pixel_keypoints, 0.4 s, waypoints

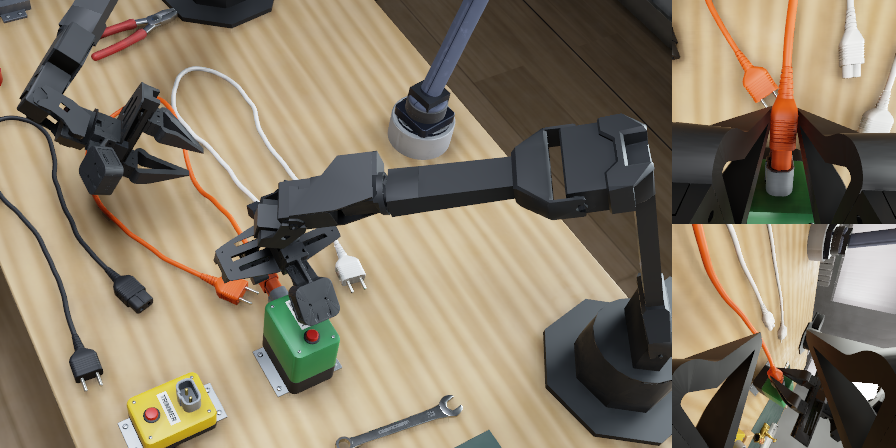R -196 -84 1206, 82 32 47, 54 -68 -49, 40. L -91 61 1170, -23 40 89, 86 -34 37, 19. Camera 1039, 10 -61 -79

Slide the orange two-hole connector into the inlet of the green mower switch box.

R268355500342428500363380500 L447520498442567497418581498
